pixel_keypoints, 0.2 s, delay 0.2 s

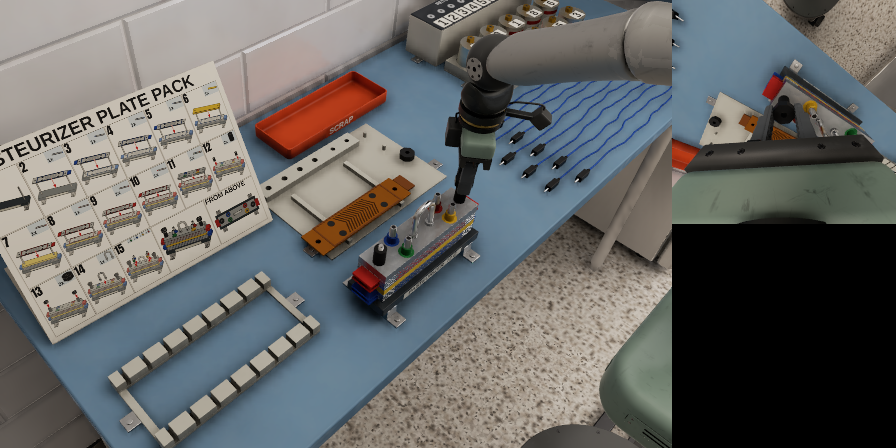R 211 -73 1048, -4 68 74, -12 73 -68, 29. Base. Camera 1724, 4 -68 -73

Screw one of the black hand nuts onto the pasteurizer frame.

R642346500628427491625438509 B500500500
